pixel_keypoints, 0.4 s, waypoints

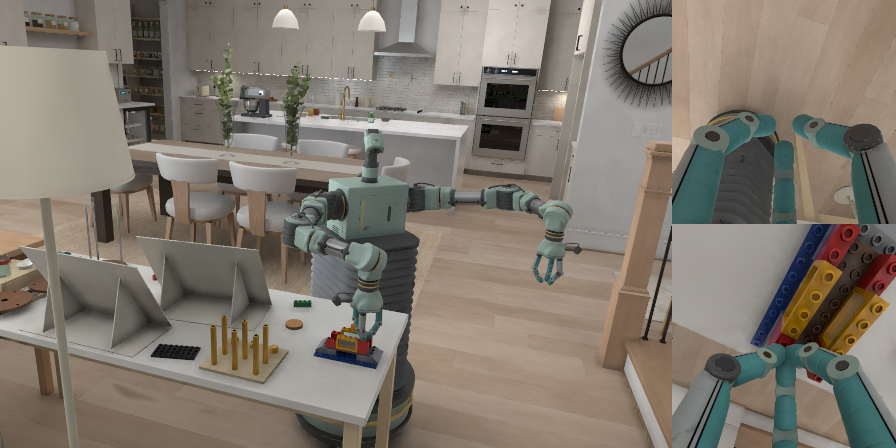R 83 325 1506, -5 96 29, 31 -26 92, 0, tips 0 -6 146, 5 5 146, -6 5 146. L 740 194 1821, -5 96 29, 45 28 -84, 18, tips 0 17 146, 14 -8 147, -15 -8 146. Base. Camera 833, 5 -95 -29

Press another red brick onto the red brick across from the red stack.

R530608500526667500528662500t500496499i503500498m498499498 L698536498699588496687580500t500500500i500500500m500500500 B500500500
